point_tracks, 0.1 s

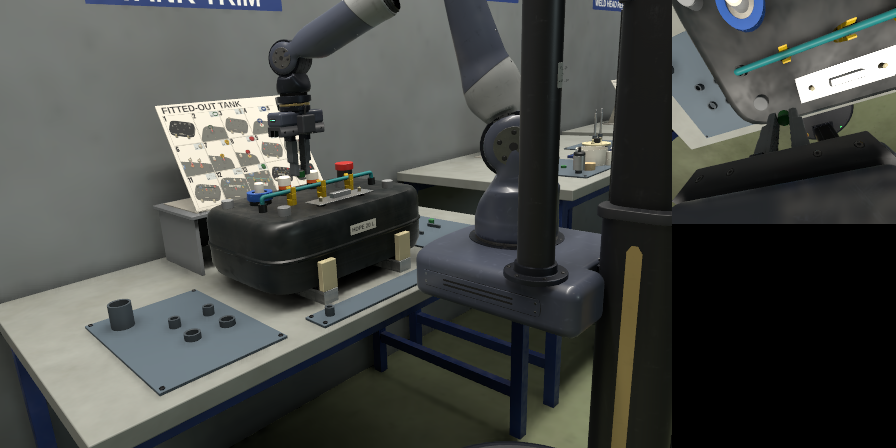R -75 -114 1099, 7 96 26, 76 -22 62, 17. Base. Camera 447, -7 -96 -26
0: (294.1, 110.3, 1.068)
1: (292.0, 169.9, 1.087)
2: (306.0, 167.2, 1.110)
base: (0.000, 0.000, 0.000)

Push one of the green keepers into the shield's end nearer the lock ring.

0: (308.4, 115.6, 1.101)
1: (309.5, 172.7, 1.126)
2: (316.7, 171.2, 1.138)
